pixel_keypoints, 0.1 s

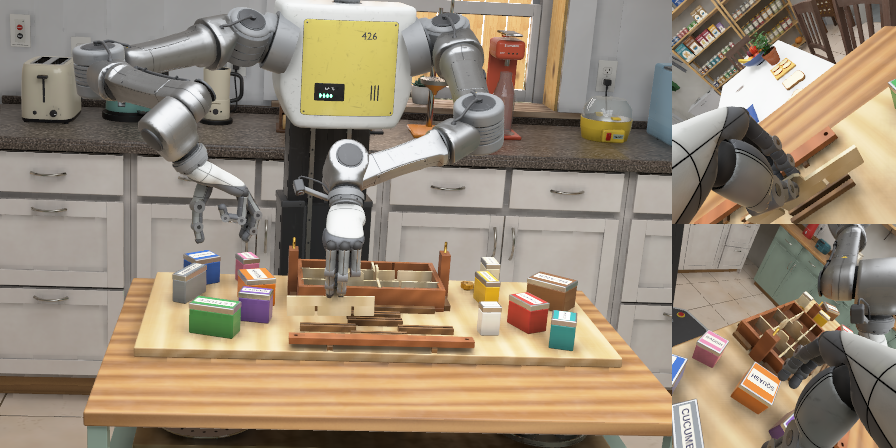R -209 18 1945, -5 96 28, 94 -5 34, 68, tips 12 9 134, 26 93 136, 7 93 136, -11 43 71. L -1 113 1876, -4 98 20, -5 -20 98, 0, tips 17 -43 134, 26 -58 136, 6 -58 135, -11 -44 67. Base. Camera 715, 5 -96 -27

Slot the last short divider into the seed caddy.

R387418500362515500411511501t500500500i500500500m500501500r500500500 L506461500503558500503562500t502483493i498510496m500508496r500500497 B500500500
